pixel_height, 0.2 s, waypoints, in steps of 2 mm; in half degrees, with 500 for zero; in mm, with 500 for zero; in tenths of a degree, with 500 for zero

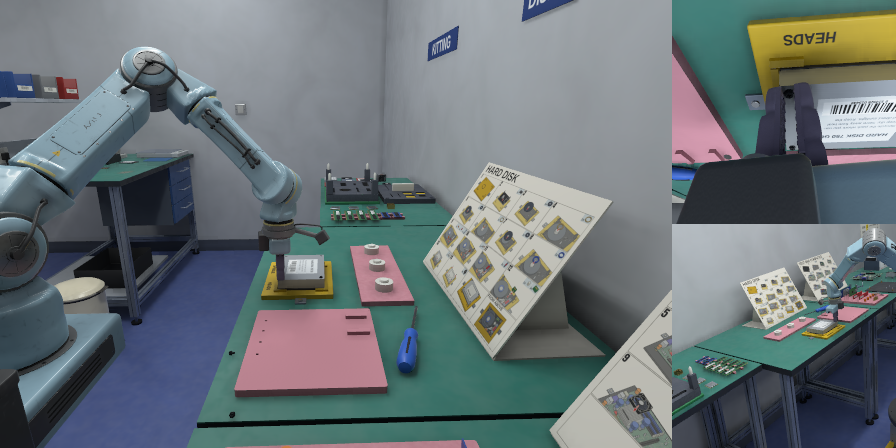R -120 347 792, -1 100 0, -18 0 98, 8. Base. Camera 1219, 0 29 96, 100 0 0

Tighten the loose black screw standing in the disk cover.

R280273436500485499508
